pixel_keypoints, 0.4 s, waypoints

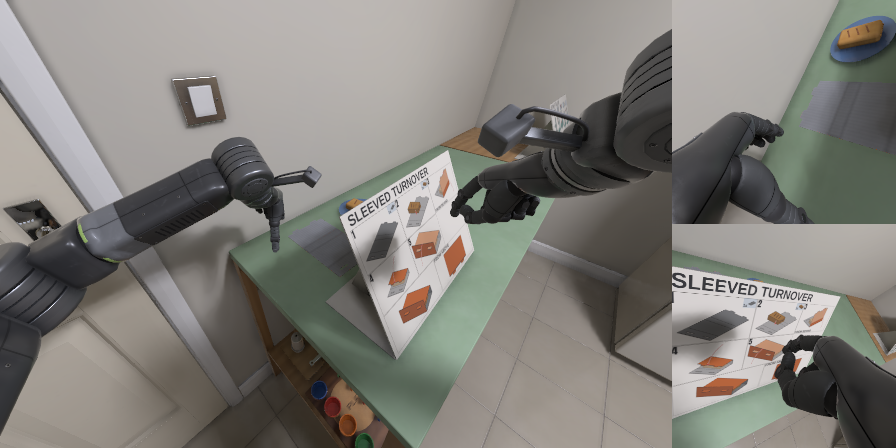R 208 17 346, 0 81 59, 0 -59 81, 0, tips 33 78 94, 29 110 121, 5 40 64, -10 38 59, -22 38 55. L -135 13 563, 0 81 59, 12 59 -80, 96, tips 15 12 123, 21 -106 124, 4 -106 125, -13 -107 122, -28 -104 102. Base. Camera 1288, 0 -80 -59

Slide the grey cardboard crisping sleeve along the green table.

R681394501t500500500i500500500m500500500r500500500l500500500 L473456700479533697473494665
